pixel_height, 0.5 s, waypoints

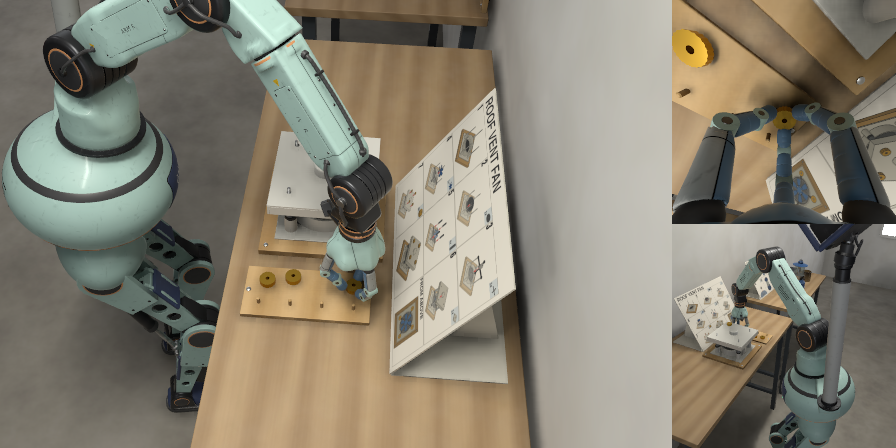R 44 1043 738, -1 100 0, 100 1 4, 22, tips 0 -18 146, 17 10 146, -17 10 146. Base. Camera 1071, 1 77 64, 100 -1 0

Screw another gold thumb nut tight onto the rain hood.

R347259081500472500484t500515493i482489489m518489489 B500500500
